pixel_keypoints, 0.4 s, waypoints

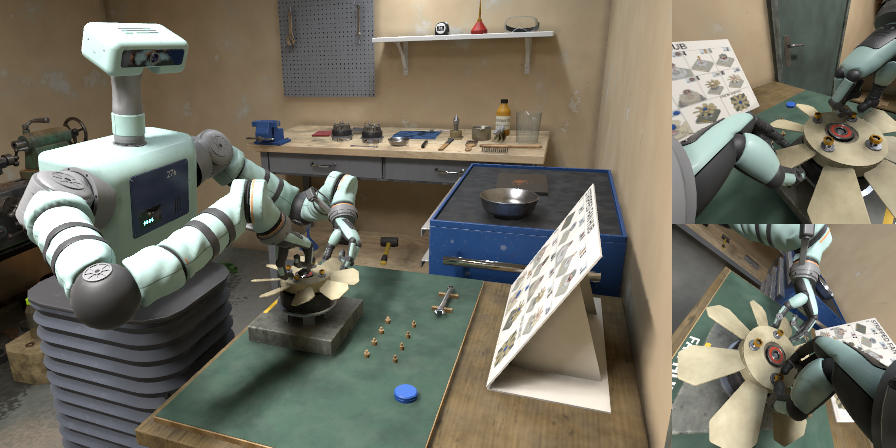R -75 105 1073, 3 95 31, 78 -22 59, 6, tips 14 26 90, 15 51 92, 5 37 53. L -4 92 1165, -43 89 -18, -70 -20 68, 20, tips 13 -16 105, 13 -62 106, 5 -36 61. Base. Camera 583, -4 -95 -32

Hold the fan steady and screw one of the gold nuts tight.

R457493501461582500462577504t500501500i499501500m500499506 L521488500491560499503566502t500500500i500502500m500500500 B500500500
